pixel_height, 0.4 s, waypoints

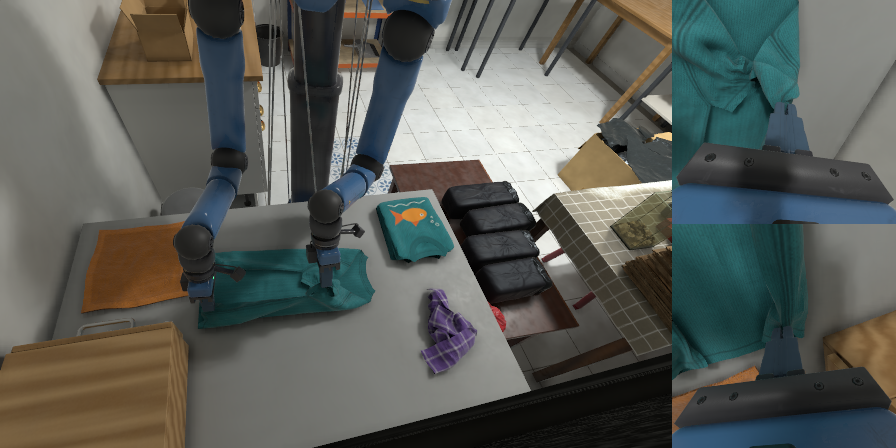R -243 843 333, -1 97 -24, 14 -24 -96, 2. L 52 783 387, 8 93 -35, 22 -36 -91, 3. Base. Camera 900, 8 81 59, 99 -10 0

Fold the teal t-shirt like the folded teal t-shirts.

R209298048495499496503 L322269088496477508497 B500500500
